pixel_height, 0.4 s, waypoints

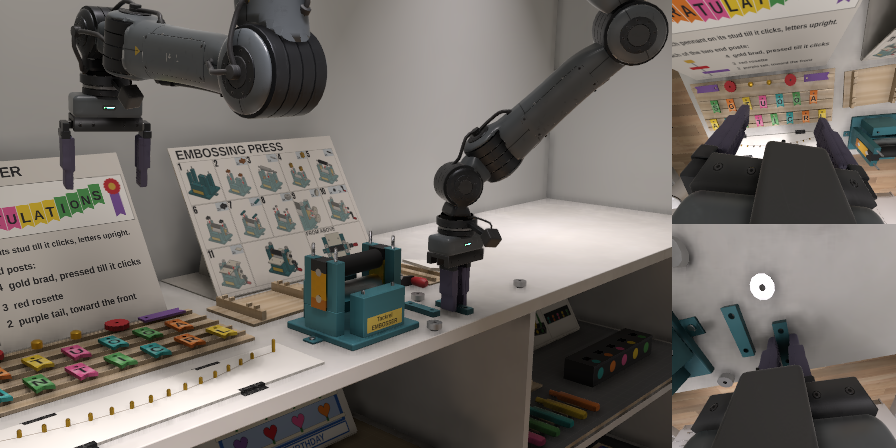R 208 398 1291, 0 100 0, 75 0 67, 17. L -337 160 1120, -7 99 7, 88 3 46, 94. Base. Camera 413, 0 20 98, 100 -1 0

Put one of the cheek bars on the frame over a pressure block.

R447231141500500500484 B500500500
